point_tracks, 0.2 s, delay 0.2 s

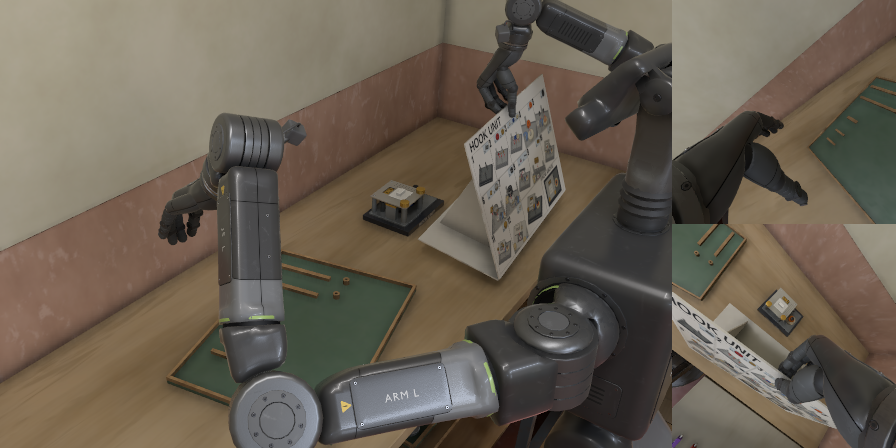R 363 -235 1335, 43 86 26, -74 17 65, 0, tips 15 40 123, 20 52 125, 5 52 124, -12 51 121, -27 49 109. L -173 30 902, 1 84 55, 78 34 -53, 96, tips 15 12 123, 21 -106 124, 4 -106 125, -13 -107 122, -28 -104 102. Base. Camera 845, -1 -84 -55
0: (486.0, 59.1, 1.304)
1: (511.3, 110.6, 1.329)
2: (502.6, 113.3, 1.342)
3: (0.015, 0.040, 0.123)
4: (0.020, 0.052, 0.125)
5: (0.005, 0.052, 0.124)
6: (-0.012, 0.051, 0.121)
7: (-0.027, 0.049, 0.109)
10: (203.1, 170.1, 0.836)
11: (242.2, 259.2, 0.871)
12: (187.2, 230.2, 0.933)
13: (0.015, 0.012, 0.123)
14: (0.021, -0.106, 0.124)
15: (0.004, -0.106, 0.125)
16: (-0.013, -0.107, 0.122)
17: (-0.028, -0.104, 0.102)
base: (0.000, 0.000, 0.000)

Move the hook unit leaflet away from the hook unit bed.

0: (480.6, 75.4, 1.321)
1: (505.7, 126.0, 1.345)
2: (497.2, 128.5, 1.358)
3: (0.018, 0.069, 0.109)
4: (0.020, 0.034, 0.116)
5: (0.005, 0.047, 0.122)
6: (-0.012, 0.050, 0.120)
10: (203.3, 170.2, 0.836)
11: (242.3, 259.2, 0.871)
12: (187.4, 230.3, 0.933)
